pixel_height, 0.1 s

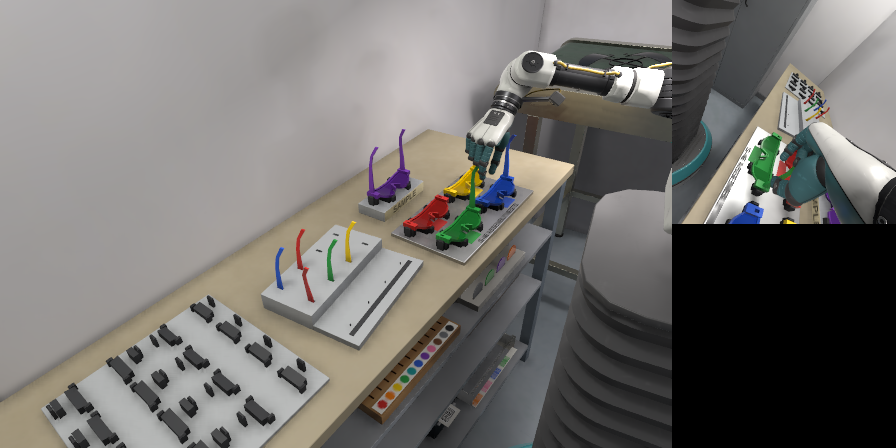R 305 551 973, -9 99 -9, -70 -13 -70, 14, tips 15 27 124, 15 67 126, 6 44 73, -10 41 66, -21 39 59. Base. Camera 697, -5 56 82, 100 9 0

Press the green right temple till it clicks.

R487176133500500499499t500500500i500500499m500500502r500500500l500500500 B500500500
